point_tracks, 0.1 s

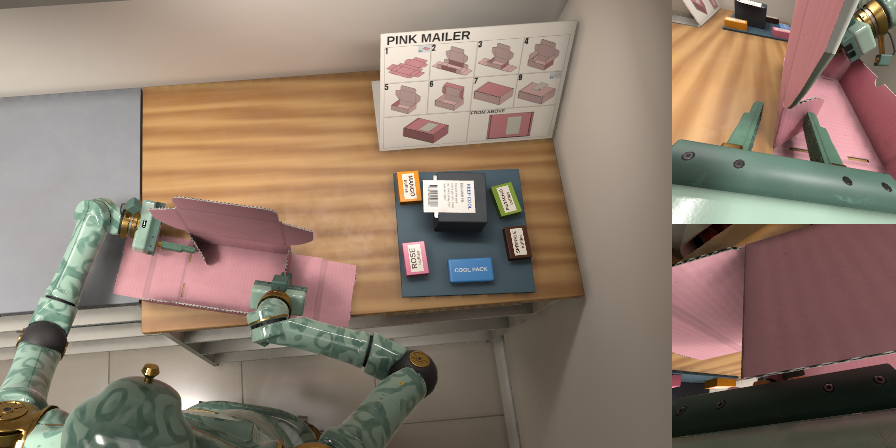R -111 122 1462, 8 -34 94, -99 -14 4, 2. L -320 29 1472, 95 22 20, -15 94 -30, 49. Base. Camera 2306, 1 -31 -95
0: (275.9, 302.3, 1.350)
1: (289.9, 278.5, 1.462)
2: (280.0, 277.0, 1.463)
10: (137.3, 224.2, 1.448)
11: (188.5, 250.6, 1.462)
12: (195.2, 221.3, 1.482)
base: (0.000, 0.000, 0.000)

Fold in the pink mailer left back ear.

0: (275.8, 303.1, 1.354)
1: (289.5, 278.3, 1.465)
2: (280.6, 277.0, 1.466)
10: (118.3, 221.7, 1.438)
11: (169.2, 251.0, 1.460)
12: (177.0, 218.5, 1.484)
